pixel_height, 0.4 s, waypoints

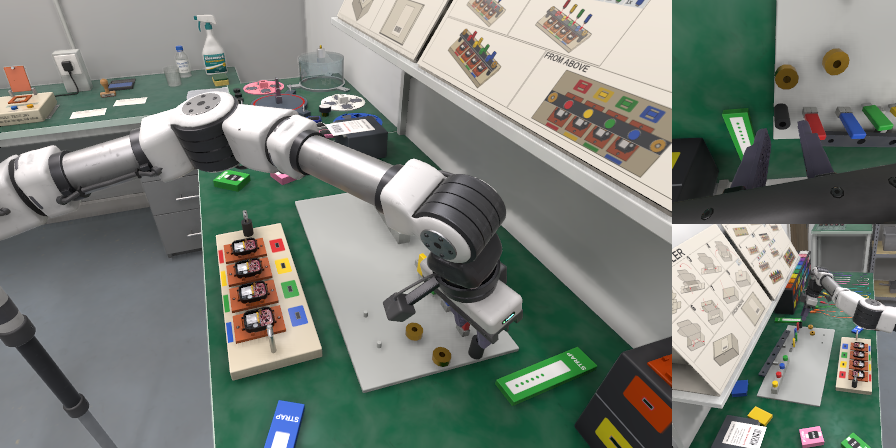R 175 431 349, 29 94 19, -53 -1 85, 30. Base. Camera 506, -1 59 80, 100 2 0

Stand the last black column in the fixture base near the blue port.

R476341036500500499500 B500500500
